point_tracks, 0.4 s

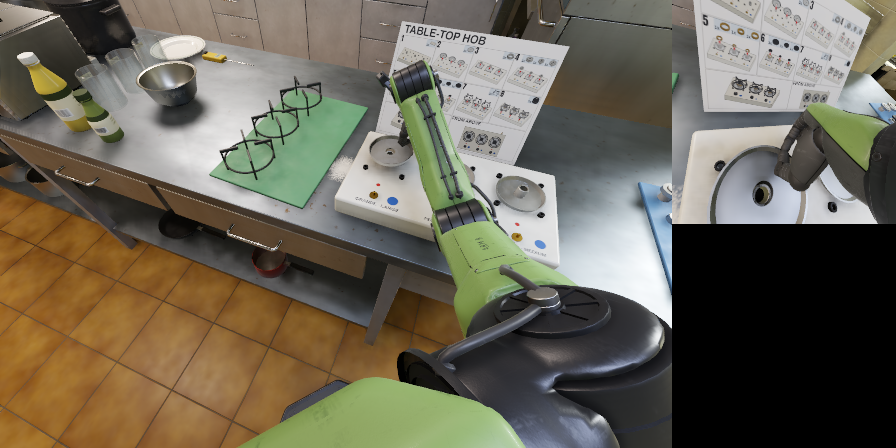R 190 -206 749, -17 53 83, 84 -35 41, 0, tips 19 38 106, 19 51 108, 7 45 63, -10 43 55. Base. Head -26 54. Camera 585, 0 -58 -81
0: (428.0, 103.9, 0.650)
1: (404.8, 145.2, 0.745)
2: (410.5, 143.3, 0.753)
3: (0.019, 0.038, 0.106)
4: (0.019, 0.051, 0.108)
5: (0.007, 0.045, 0.063)
6: (-0.010, 0.043, 0.055)
base: (0.000, 0.000, 0.000)
head: (-0.451, 0.951)

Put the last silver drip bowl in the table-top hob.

0: (426.9, 107.5, 0.657)
1: (403.8, 147.9, 0.752)
2: (409.6, 146.0, 0.760)
3: (0.020, 0.053, 0.097)
4: (0.023, 0.037, 0.097)
head: (-0.450, 0.951)
